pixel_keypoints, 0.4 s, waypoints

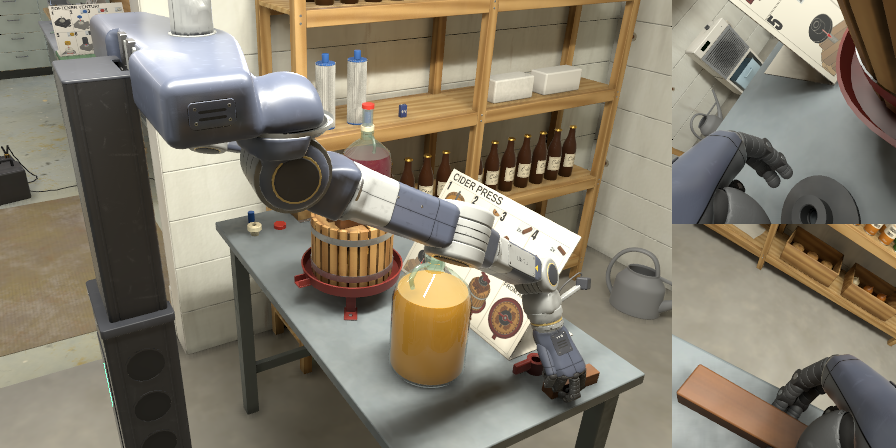R 443 317 1211, 4 75 66, 39 59 -70, 26, tips 15 27 124, 24 68 125, 6 68 125, -10 40 62, -21 39 56. L 27 11 1710, -4 89 46, -100 -5 0, 56, tips 15 -11 124, 24 -82 125, 7 -83 126, -10 -40 66, -22 -39 60. Base. Camera 1604, 0 -89 -46

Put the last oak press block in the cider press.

R734673495716719492726738500t502517495i499489498m499489497r500500496l500500498 L511446500494504500524506500t500501500i500500500m500500500r500500500l500500499 B500500500
